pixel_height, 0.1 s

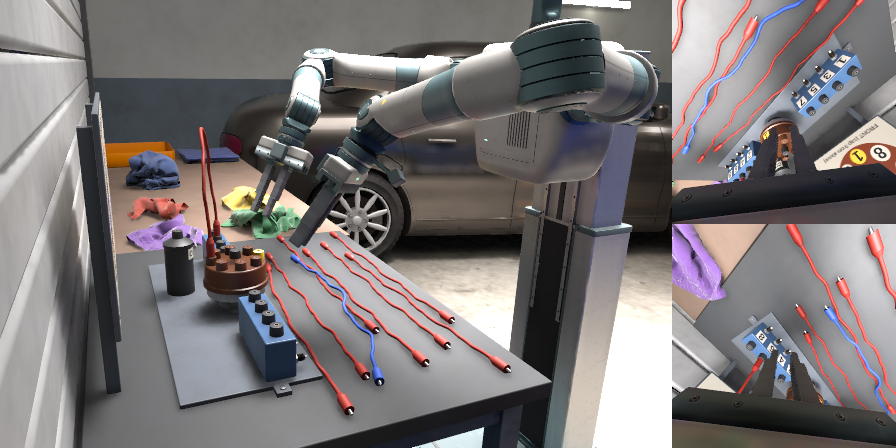R -171 331 1240, -36 88 -31, 89 24 -38, 22. L -60 306 946, -55 84 -3, -28 -22 -93, 22. Base. Camera 471, 1 28 96, 100 -2 0

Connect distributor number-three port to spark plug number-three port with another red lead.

R272211133521488496500 L318247153487512480500 B500500500
